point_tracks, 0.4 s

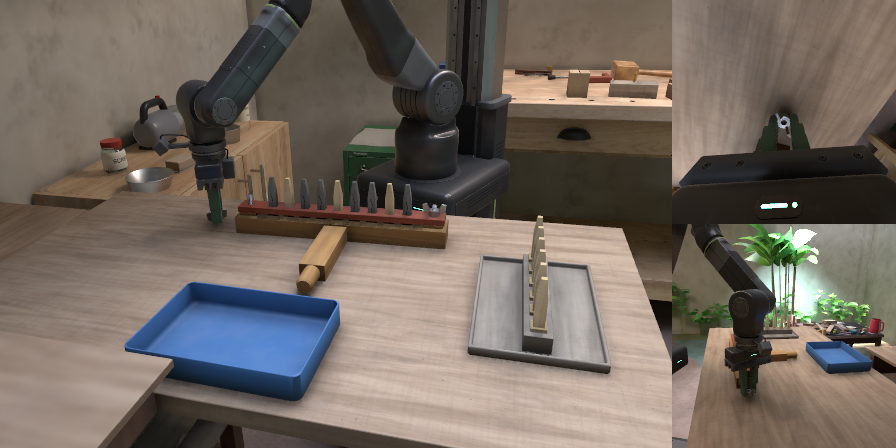R -236 -19 1140, 4 91 41, -13 -41 91, 17. Base. Camera 469, -4 -91 -41
0: (208.2, 155.6, 1.090)
1: (215.7, 217.1, 1.123)
2: (216.8, 209.9, 1.156)
base: (0.000, 0.000, 0.000)

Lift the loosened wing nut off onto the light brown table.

0: (209.3, 160.2, 1.094)
1: (216.3, 223.3, 1.118)
2: (218.0, 212.3, 1.169)
